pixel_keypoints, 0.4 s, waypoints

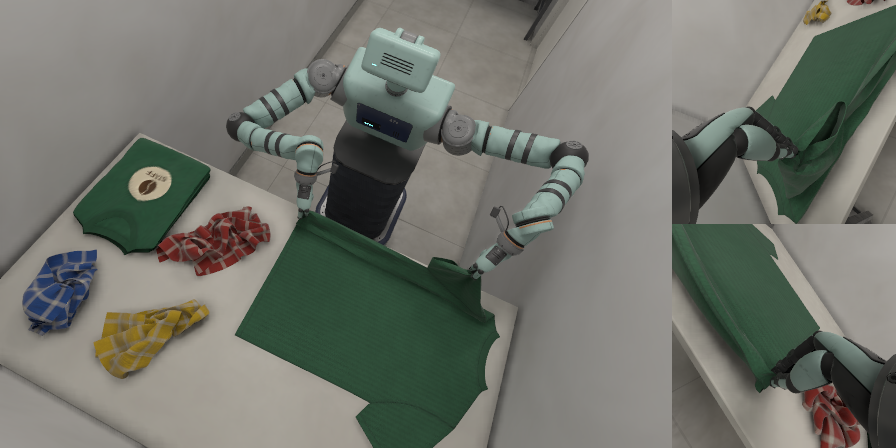R -95 -34 1143, -10 45 89, -17 87 -46, 0, tips 11 31 105, 18 41 105, 3 44 106. L 366 125 995, -10 45 89, 69 -61 38, 0, tips 11 -38 105, 18 -37 104, 3 -44 108. Base. Camera 1898, 10 -44 -89

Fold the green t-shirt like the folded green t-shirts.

R469451500469477500468485500t508540476i497476486m501485491 L657540501638562501634569501t507462476i497522486m502519489 B500500500
